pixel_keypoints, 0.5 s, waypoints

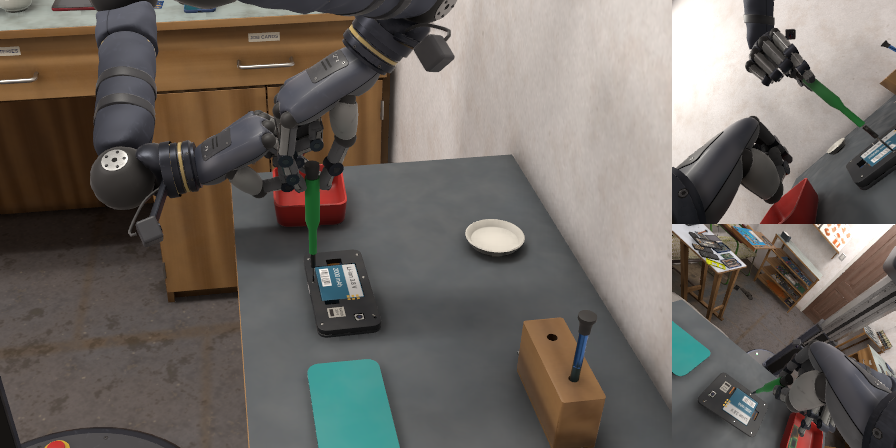R -23 -47 910, -3 83 56, -97 11 -21, 1, tips 16 37 124, 16 61 125, 7 45 63, -10 43 56, -22 42 51. L -26 -57 1037, 85 29 44, -51 69 52, 0, tips 21 -44 81, 17 -48 124, 6 -44 74, -10 -40 66, -23 -38 60. Base. Camera 1489, -1 -83 -56

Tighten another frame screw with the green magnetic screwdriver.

R479277498486437496470434504t501518493i503482494m500500500r500499500l501499501 L385375500t500500500i500500501m500500501r500500500l500500500 B501500500
